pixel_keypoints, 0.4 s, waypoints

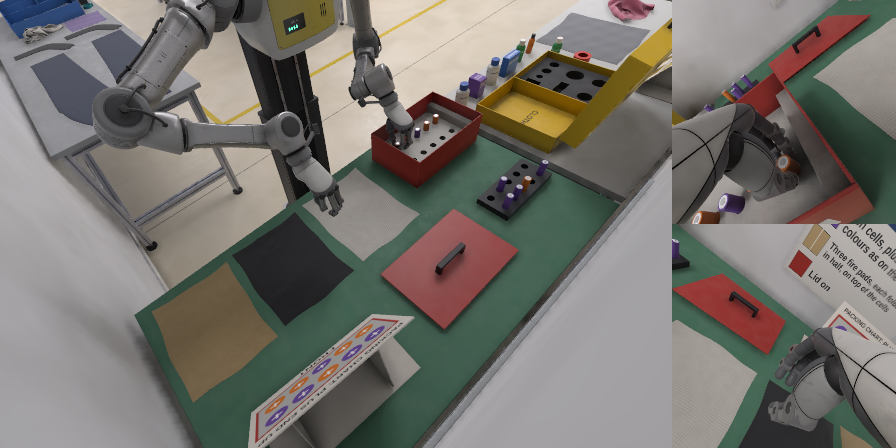R -21 -53 959, 11 60 79, 65 55 -52, 30, tips 15 27 134, 26 73 135, 6 74 135, -11 43 71. L 220 -282 1243, 10 61 79, -65 -56 51, 16, tips 16 -34 134, 26 -68 136, 7 -66 135, -11 -46 60. Base. Camera 1727, -11 -60 -79

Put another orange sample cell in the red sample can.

R485423500485462502498478498t499500500m500500500r500500500 L562338500556376503565385498t499506500i500494500m500493500r500501507 B500500500
